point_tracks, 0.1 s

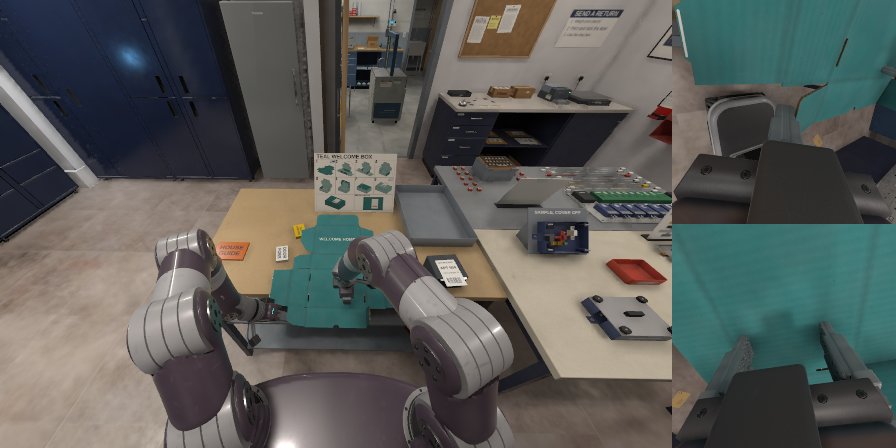R 43 251 854, 7 51 86, 1 -86 51, 81. L -178 336 808, 57 44 70, 82 -28 -50, 0. Base. Camera 1652, 0 -72 -69
0: (345.3, 279.5, 0.751)
1: (346.4, 302.6, 0.828)
2: (346.0, 276.0, 0.880)
10: (258.7, 310.8, 0.724)
11: (287.5, 316.0, 0.803)
12: (283.6, 316.4, 0.813)
base: (0.000, 0.000, 0.000)

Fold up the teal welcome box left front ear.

0: (345.1, 280.6, 0.756)
1: (346.2, 303.4, 0.833)
2: (345.8, 276.9, 0.885)
10: (262.8, 308.7, 0.705)
11: (292.1, 314.2, 0.783)
12: (288.0, 314.7, 0.793)
